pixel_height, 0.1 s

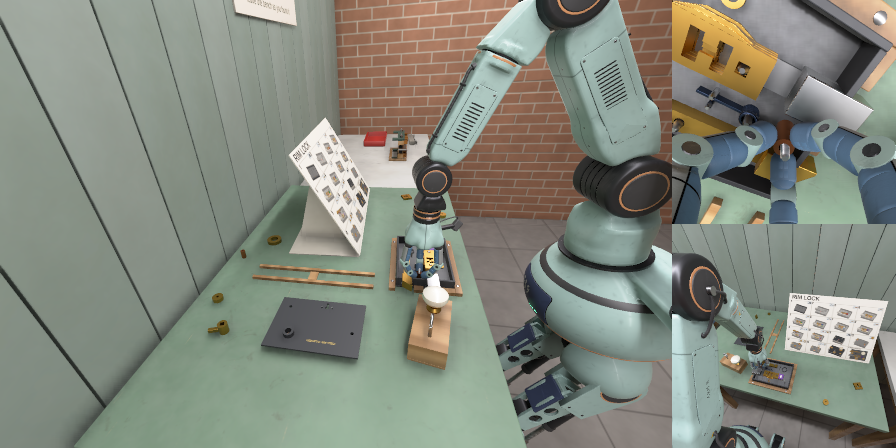R 183 486 599, -2 100 -2, -20 -2 -98, 12, tips 0 -14 147, 11 7 146, -13 7 147. Base. Camera 524, -3 49 87, 100 6 0

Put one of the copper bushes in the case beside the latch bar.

R419270038500500500504t500499500i502501500m500501500 B500500500
